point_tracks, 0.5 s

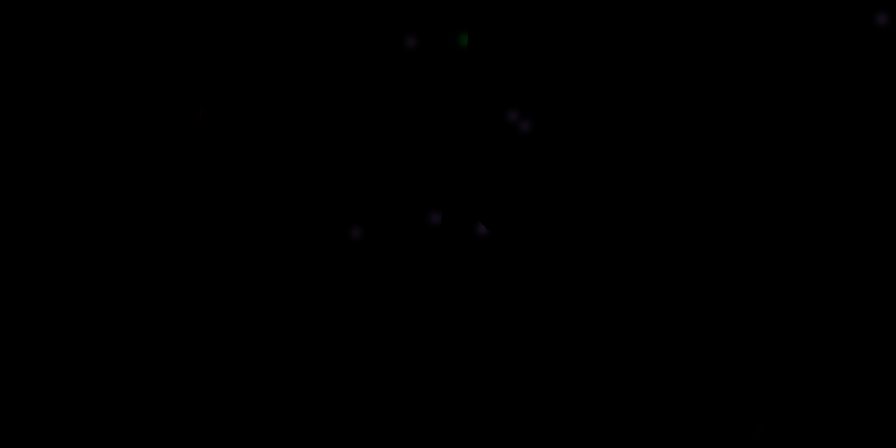R -318 138 729, -1 82 58, 98 -9 15, 80. L 361 -2 969, 75 34 57, 62 -66 -42, 80. Camera 1792, 1 -82 -58
0: (72.9, 256.3, 0.660)
1: (57.1, 331.2, 0.721)
2: (135.8, 322.0, 0.736)
10: (499.5, 197.0, 0.900)
11: (560.7, 202.8, 0.948)
12: (516.9, 240.1, 0.990)

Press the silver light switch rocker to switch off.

0: (72.6, 256.5, 0.659)
1: (57.0, 331.5, 0.721)
2: (135.7, 322.3, 0.736)
10: (498.6, 196.2, 0.899)
11: (559.6, 202.1, 0.947)
12: (515.6, 239.4, 0.989)
